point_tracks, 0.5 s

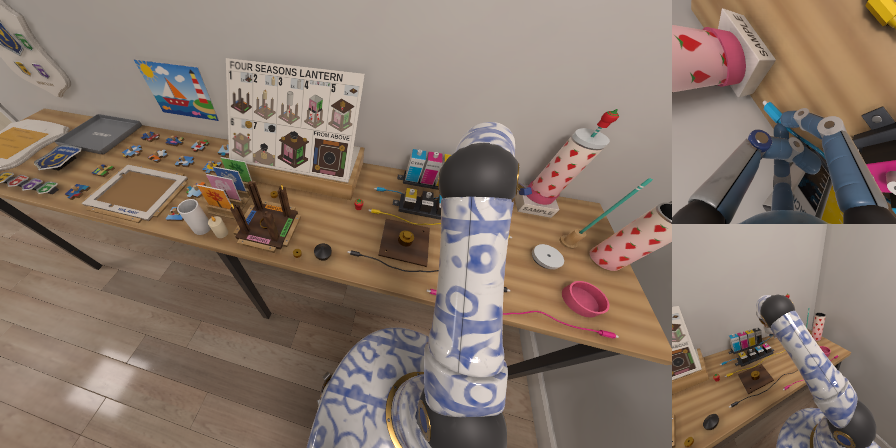R 500 -104 780, 54 32 78, -84 26 48, 14, tips 0 29 102, 8 0 143, -8 1 143. Base. Camera 629, 0 -61 -79
0: (494.9, 170.5, 0.687)
1: (503.2, 187.6, 0.772)
2: (490.6, 191.1, 0.789)
3: (0.000, 0.029, 0.102)
4: (0.008, 0.000, 0.143)
5: (-0.008, 0.001, 0.143)
base: (0.000, 0.000, 0.000)

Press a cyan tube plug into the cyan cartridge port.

0: (496.7, 165.6, 0.645)
1: (494.2, 183.3, 0.746)
2: (486.6, 181.9, 0.756)
4: (-0.005, -0.001, 0.136)
5: (0.005, -0.001, 0.136)
